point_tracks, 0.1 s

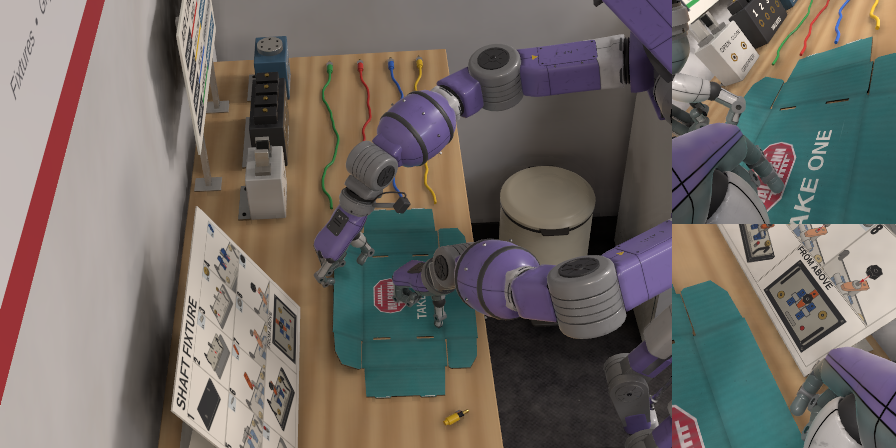R 21 91 2042, 17 66 73, -80 53 -28, 33, tips 15 15 108, 15 82 111, 6 44 74, -10 40 66. L 150 149 1995, 5 73 69, 67 48 -56, 48, tips 14 -2 124, 15 -88 125, 6 -43 75, -10 -41 66. Base. Camera 1498, -6 -73 -68
0: (335.1, 229.8, 1.954)
1: (358.1, 264.8, 2.049)
2: (334.9, 280.6, 2.034)
3: (0.015, 0.015, 0.108)
4: (0.015, 0.082, 0.111)
5: (0.006, 0.044, 0.074)
6: (-0.010, 0.040, 0.066)
10: (419.3, 259.1, 1.913)
11: (433.1, 316.7, 1.976)
12: (405.8, 296.5, 2.014)
13: (0.014, -0.002, 0.124)
14: (0.015, -0.088, 0.125)
15: (0.006, -0.043, 0.075)
16: (-0.010, -0.041, 0.066)
base: (0.000, 0.000, 0.000)

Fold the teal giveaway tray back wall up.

0: (338.5, 231.1, 1.953)
1: (359.0, 267.6, 2.047)
2: (342.6, 279.4, 2.036)
4: (0.017, 0.073, 0.109)
5: (0.006, 0.043, 0.074)
10: (418.8, 269.1, 1.924)
11: (430.0, 323.9, 1.991)
12: (408.5, 308.4, 2.021)
13: (0.015, -0.016, 0.124)
14: (0.014, -0.091, 0.125)
16: (-0.010, -0.040, 0.066)
